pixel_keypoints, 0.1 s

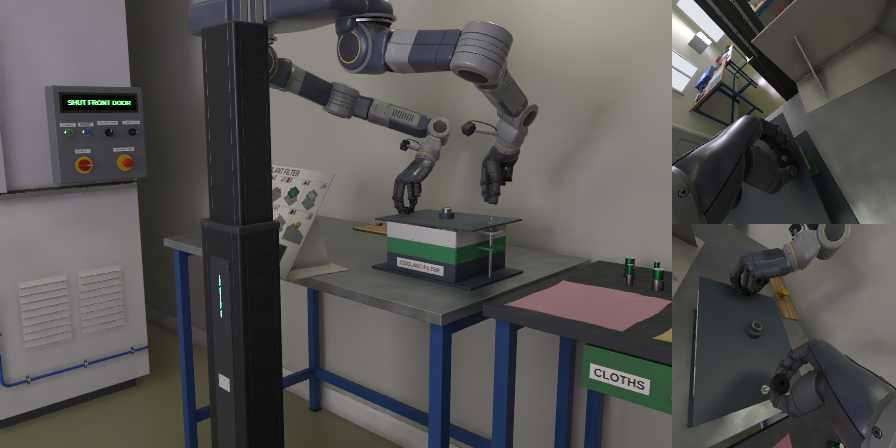R 381 -65 1508, 1 98 17, -5 -17 98, 23, tips 15 25 125, 24 64 126, 6 64 125, -10 43 56, -22 42 51. L 198 -43 1713, 1 99 17, 73 -12 67, 20, tips 16 -29 124, 26 -63 125, 4 -65 125, -10 -43 56, -22 -42 51. Base. Camera 1270, -1 -99 -17

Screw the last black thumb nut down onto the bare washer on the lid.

R656385500655460505652458495t502516496i498489497m500497499r500499501l501500501 L570411499572474498567476502t503462482i495521492m501519491r500500500l501500500
